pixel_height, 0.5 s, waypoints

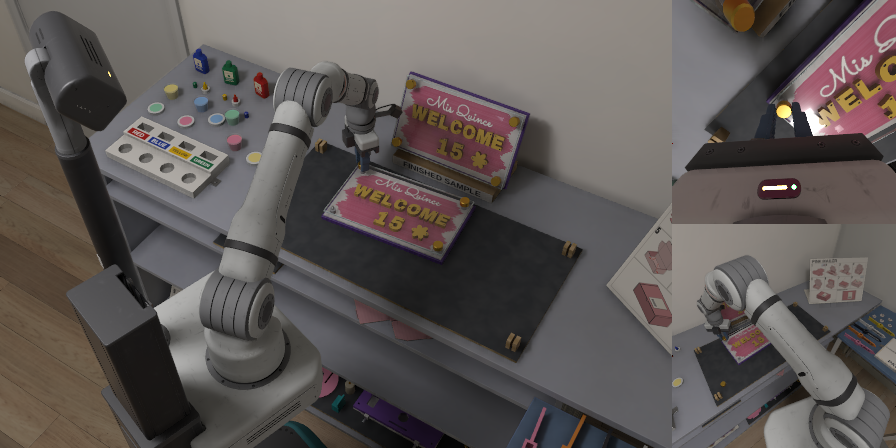R 1 1431 1488, 0 100 0, 35 0 -94, 22. Base. Camera 1487, -3 74 67, 100 5 0

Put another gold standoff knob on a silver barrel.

R361161056500636500491 B500500500
